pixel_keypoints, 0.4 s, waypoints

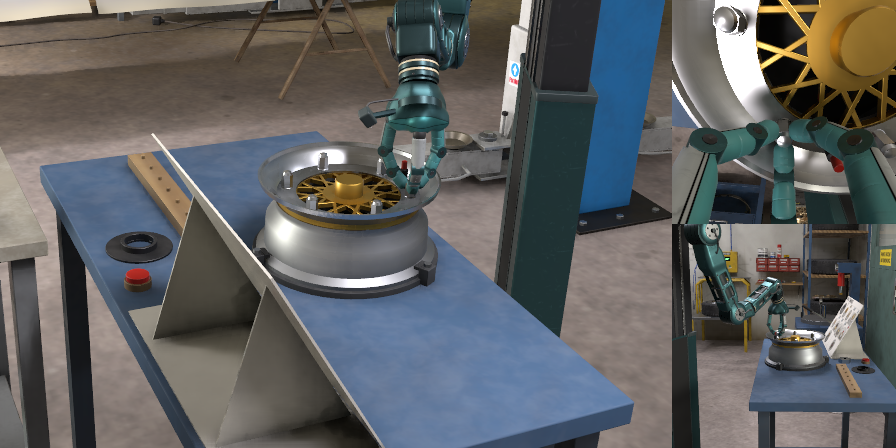R 115 -65 1703, -4 89 45, -5 -45 89, 11, tips 0 -14 152, 12 7 152, -11 7 151. Base. Camera 813, 4 -90 -44

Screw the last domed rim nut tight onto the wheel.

R581315498581433497568420498t500497501i502502500m497502500 B500500500
